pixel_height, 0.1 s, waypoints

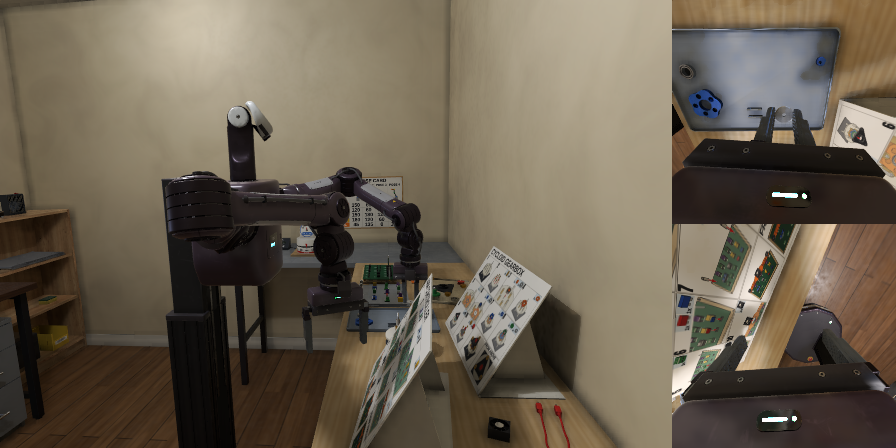R -10 380 812, 0 100 0, -95 0 -30, 110. L 235 459 1285, 0 100 0, 98 0 -20, 25. Base. Camera 545, 0 15 99, 100 3 0

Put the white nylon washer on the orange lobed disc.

R336341164500500500500 L409299110500518500475 B500500500
